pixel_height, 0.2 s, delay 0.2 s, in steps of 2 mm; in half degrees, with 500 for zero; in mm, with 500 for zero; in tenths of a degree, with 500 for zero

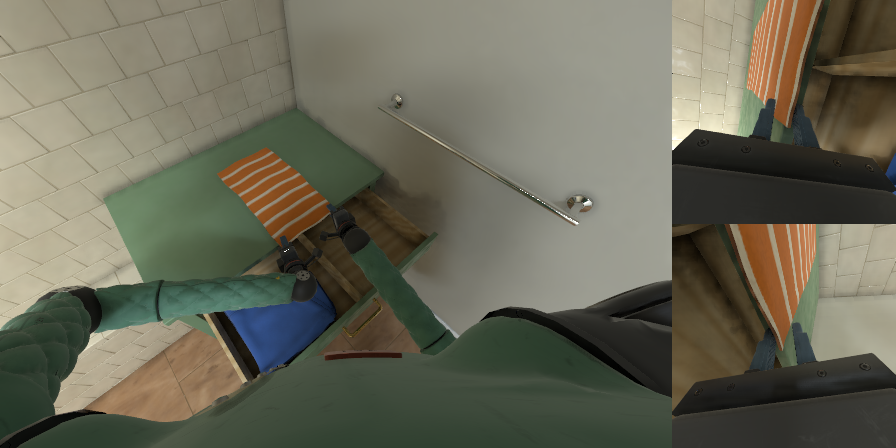R -17 774 583, -41 33 85, -23 -94 25, 25. L -173 776 445, -37 33 87, 23 94 -26, 25. Base. Camera 1606, 0 83 56, 100 0 0

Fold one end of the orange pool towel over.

R330210416500500500486 L284242415500500500486 B500500500
